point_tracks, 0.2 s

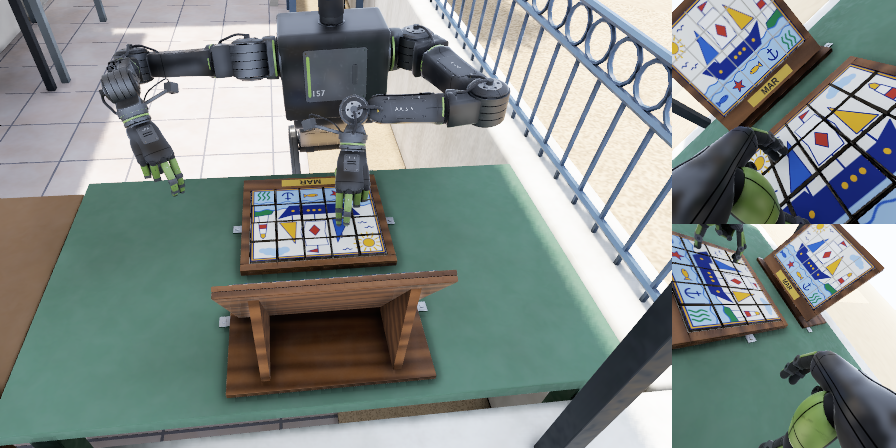R -391 -105 1094, -2 72 69, 62 55 -55, 80, tips 15 -1 124, 24 94 125, 6 94 125, -10 40 66, -21 40 59. L 17 -40 1109, -4 71 70, 2 -70 71, 79, tips 15 1 125, 24 -94 126, 7 -94 125, -10 -40 66, -22 -39 59. Base. Camera 793, 3 -72 -70
0: (155.2, 134.4, 1.011)
1: (158.8, 167.7, 1.122)
2: (176.9, 189.1, 1.067)
3: (0.015, -0.001, 0.124)
4: (0.024, 0.094, 0.125)
5: (0.006, 0.094, 0.125)
6: (-0.010, 0.040, 0.066)
7: (-0.021, 0.040, 0.059)
10: (344.6, 165.6, 1.025)
11: (342.2, 192.4, 1.145)
12: (341.8, 220.8, 1.074)
13: (0.015, 0.001, 0.125)
14: (0.024, -0.094, 0.126)
15: (0.007, -0.094, 0.125)
16: (-0.010, -0.040, 0.066)
17: (-0.022, -0.039, 0.059)
base: (0.000, 0.000, 0.000)

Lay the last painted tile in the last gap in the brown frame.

0: (154.9, 134.4, 1.012)
1: (158.4, 167.5, 1.124)
2: (176.5, 189.2, 1.068)
3: (0.015, -0.001, 0.125)
5: (0.007, 0.094, 0.125)
6: (-0.010, 0.040, 0.065)
10: (373.6, 160.9, 1.038)
11: (369.9, 187.6, 1.158)
12: (368.7, 215.4, 1.088)
17: (-0.021, -0.039, 0.059)
